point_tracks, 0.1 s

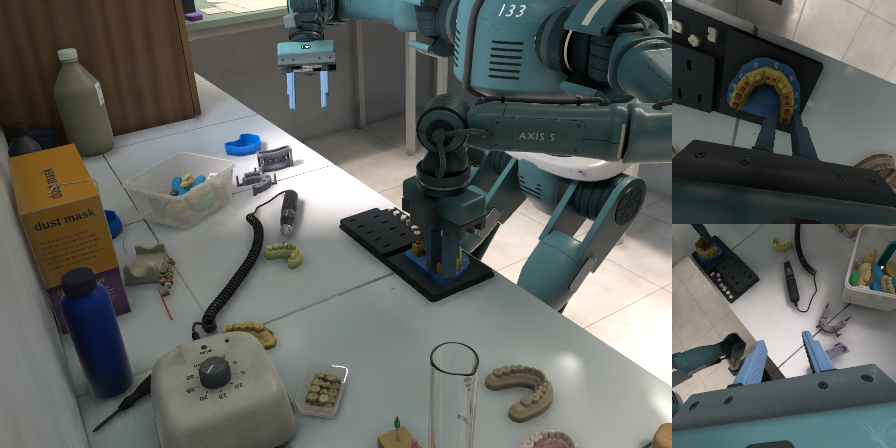R -53 -231 1171, 4 99 -17, -100 4 4, 50. L 148 57 852, 7 87 49, 59 37 -72, 21. Base. Camera 515, -6 -87 -49
0: (305.9, 45.2, 1.191)
1: (325.7, 102.4, 1.170)
2: (289.7, 104.2, 1.172)
10: (441.9, 187.4, 0.793)
11: (450.6, 269.9, 0.837)
12: (429.8, 257.9, 0.867)
base: (0.000, 0.000, 0.000)

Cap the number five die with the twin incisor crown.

0: (306.0, 45.2, 1.191)
1: (325.8, 102.3, 1.169)
2: (289.8, 104.2, 1.172)
10: (442.0, 183.3, 0.790)
11: (453.2, 267.7, 0.831)
12: (427.7, 253.1, 0.867)
